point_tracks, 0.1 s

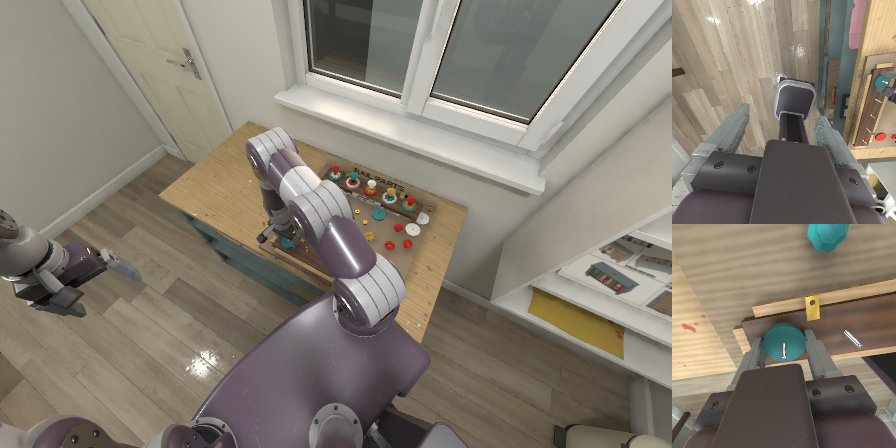R -180 61 950, 0 54 84, 87 41 -26, 57. L -451 132 497, 0 54 84, 73 -57 37, 94. Base. Head -43 57. Camera 885, 0 -54 -84
0: (281.5, 222.0, 0.849)
1: (278.8, 235.0, 0.960)
2: (295.6, 243.8, 0.940)
10: (47.4, 265.6, 0.396)
11: (135.5, 271.3, 0.518)
12: (73.6, 310.1, 0.476)
base: (0.000, 0.000, 0.000)
head: (-0.745, 1.001)

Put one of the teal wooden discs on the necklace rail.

0: (281.4, 222.0, 0.849)
1: (277.5, 234.3, 0.962)
2: (296.9, 244.5, 0.938)
